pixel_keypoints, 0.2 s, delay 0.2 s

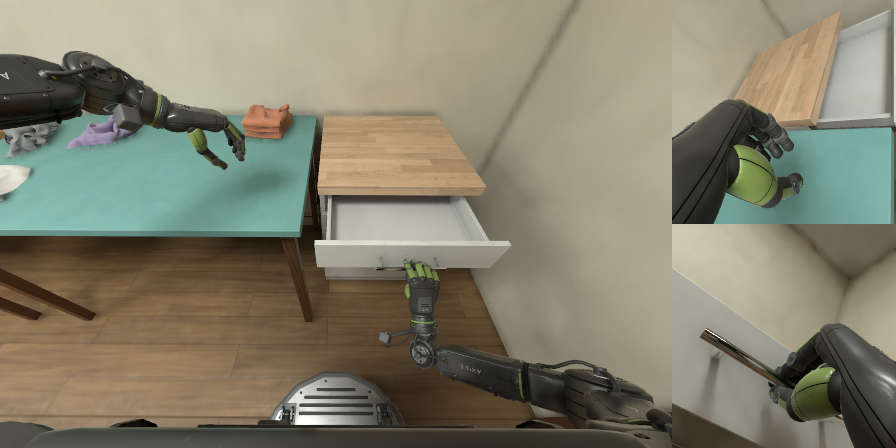R 210 116 647, 0 -64 77, 0 -77 -64, 0, tips 16 41 123, 22 49 125, 5 46 122, -13 47 122, -28 53 110. L -240 -148 512, 17 57 80, -80 56 -23, 25, tips 15 -27 125, 21 -67 125, 4 -67 125, -13 -67 122, -28 -69 109. Base. Head 0 48. Camera 1257, 0 -67 -74

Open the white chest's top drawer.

R585622484572567486574560486t503530485i496481491m500497498r500500500l501497499 L359324499385410498404394501t500500500i500499500m500500500r500500500l500500500 B500500500 E501500
